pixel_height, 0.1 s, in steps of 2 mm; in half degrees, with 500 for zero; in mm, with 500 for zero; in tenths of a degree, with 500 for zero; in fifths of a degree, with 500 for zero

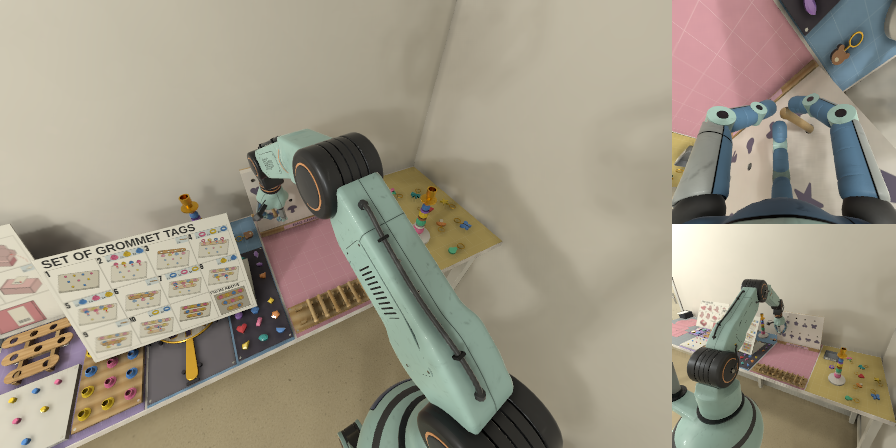R -205 609 611, -11 97 22, -66 -23 71, 20, tips 0 -18 145, 18 4 145, -17 4 145. Base. Head -25 47. Camera 1562, 0 73 68, 100 0 0

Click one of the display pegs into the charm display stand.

R275212483500500500509t500496502i502507501m496507502
